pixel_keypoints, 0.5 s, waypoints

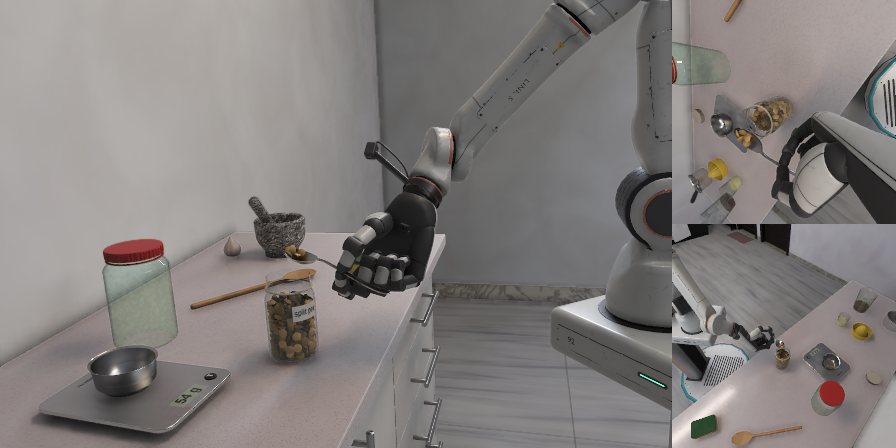R 8 76 907, -55 32 -78, -13 88 45, 0, tips 27 56 154, 29 74 156, 9 64 89, -15 61 79, -31 59 73. Camera 430, -6 -97 -23

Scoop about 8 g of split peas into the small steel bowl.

R545536500505569501503586501t503513493i500487492m500500500r501500500l501500500
